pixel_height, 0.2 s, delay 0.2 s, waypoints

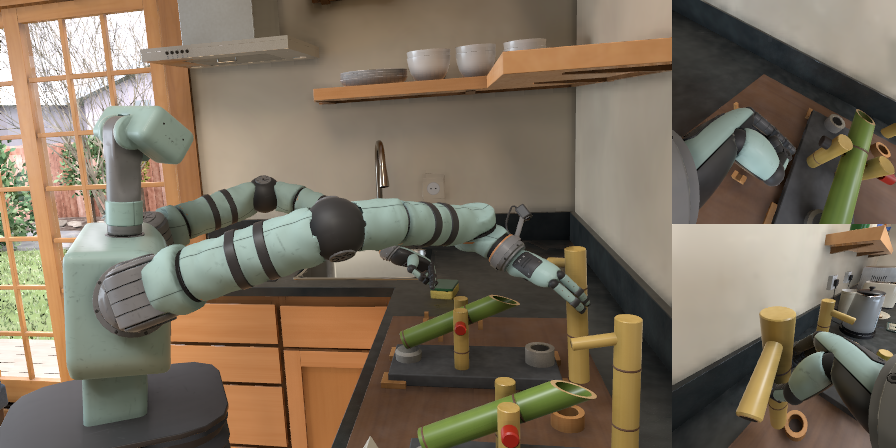R 368 320 914, 71 70 9, 12 0 -99, 26, tips 13 19 104, 17 58 105, 3 58 105. L 183 383 1242, 20 53 -83, -83 -36 -43, 0, tips 18 -37 67, 15 -40 104, 5 -37 63. Base. Camera 538, -1 18 98, 100 6 0

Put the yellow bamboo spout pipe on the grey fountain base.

R582288223499466501486t501510498i500493498m500496499 L430285154500502501500t500500500i500501501m500500500 B499499500
